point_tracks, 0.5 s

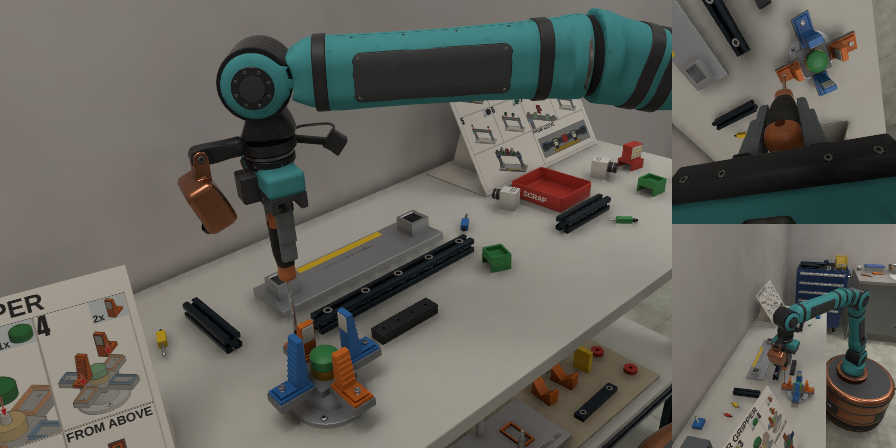R -70 28 813, 9 88 47, 41 40 -82, 31. Camera 620, -9 -88 -47
0: (269.6, 160.1, 0.756)
1: (276.0, 236.0, 0.834)
2: (289.2, 252.5, 0.791)

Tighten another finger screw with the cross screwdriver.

0: (268.1, 159.9, 0.756)
1: (265.3, 246.1, 0.811)
2: (296.8, 241.7, 0.814)
